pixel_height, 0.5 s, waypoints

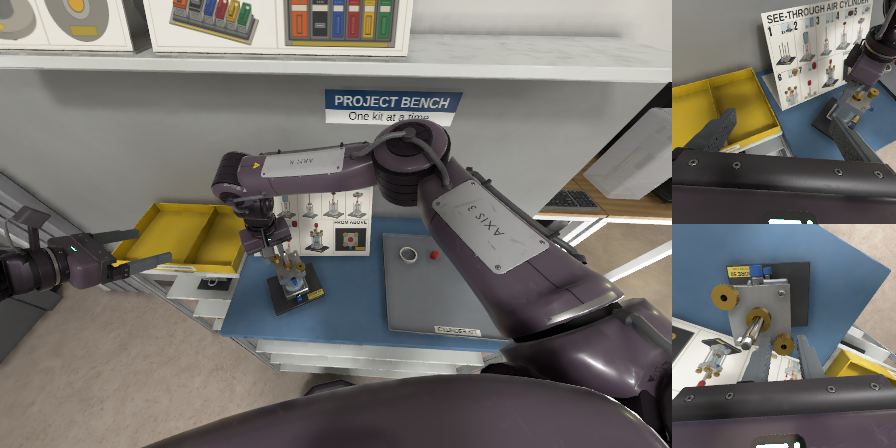R -169 531 334, 0 100 0, -89 0 -45, 30. L -401 395 274, 42 57 70, 86 0 -51, 110. Base. Camera 705, 0 76 65, 100 0 0

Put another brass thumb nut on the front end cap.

R273255174500378500500 L146245309500500500500 B500500500
